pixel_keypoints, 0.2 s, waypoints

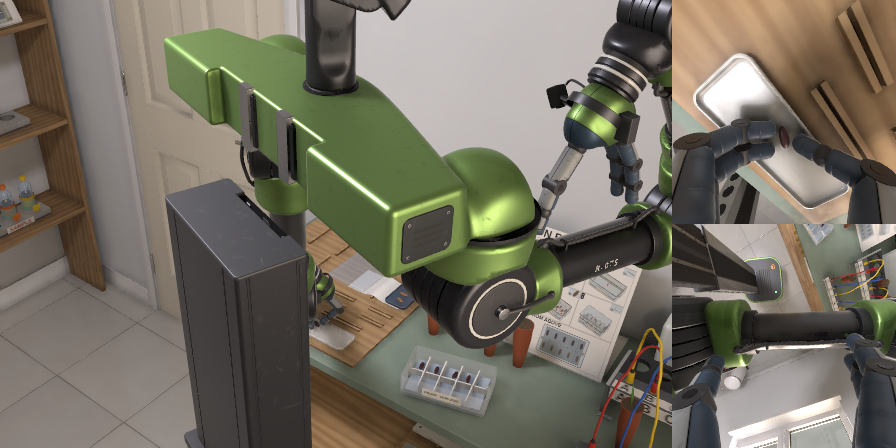R 298 -23 936, 0 85 53, 85 -28 45, 126, tips 0 -75 146, 12 74 147, -12 74 147. L -48 255 1959, 0 84 54, 99 -9 14, 15, tips 0 17 129, 12 -16 131, -12 -16 130. Base. Camera 2128, 0 -84 -54

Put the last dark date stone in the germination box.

R762334500 L479592500486649500475650500t500498500i500502500m500502500 B500500500
